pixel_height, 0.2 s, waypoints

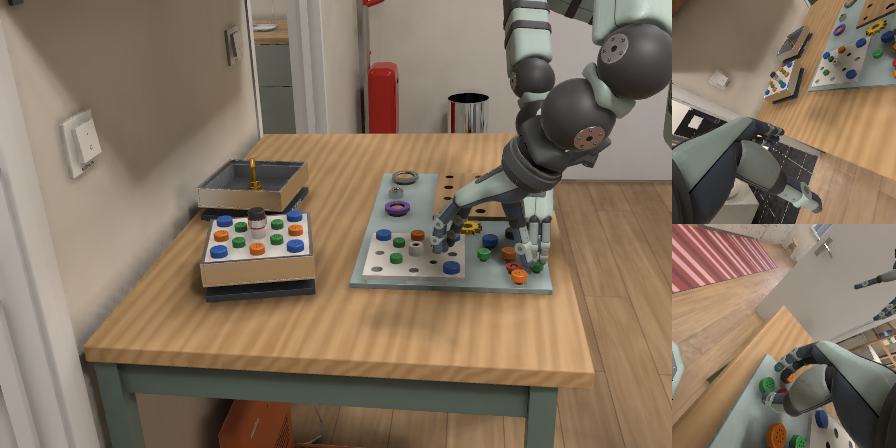R 285 516 1029, 0 100 0, -27 0 -96, 29, tips 13 19 105, 20 60 105, 5 60 105, -9 34 55. L 153 381 769, -1 100 0, 81 1 -59, 81, tips 13 10 103, 18 -89 104, 3 -89 105, -11 -90 102. Base. Camera 563, -2 40 91, 100 5 0

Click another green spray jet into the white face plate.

R536254040500500500499t500500500i500500500m500500500r500500500 L485249182 B500500500
